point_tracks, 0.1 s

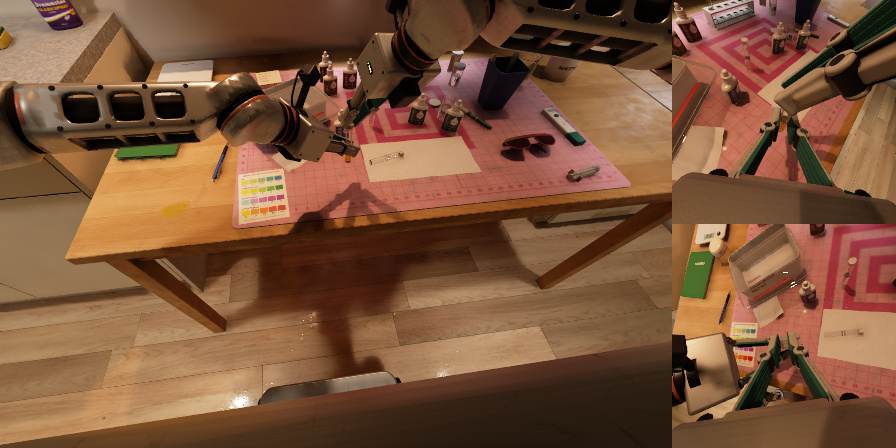R 31 -205 538, -39 15 91, 87 -27 42, 14. L 27 -165 597, 61 -3 80, 61 66 -44, 12. Camera 503, 0 -56 -83
0: (385.7, 78.3, 0.429)
1: (343.6, 117.7, 0.531)
2: (358.4, 115.8, 0.545)
10: (309.7, 133.5, 0.502)
11: (352.4, 150.2, 0.590)
12: (342.9, 142.1, 0.605)

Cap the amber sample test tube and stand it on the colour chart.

0: (384.6, 80.5, 0.433)
1: (346.0, 118.8, 0.537)
2: (354.9, 117.7, 0.546)
10: (309.5, 133.6, 0.502)
11: (350.5, 148.8, 0.593)
12: (344.5, 143.6, 0.602)
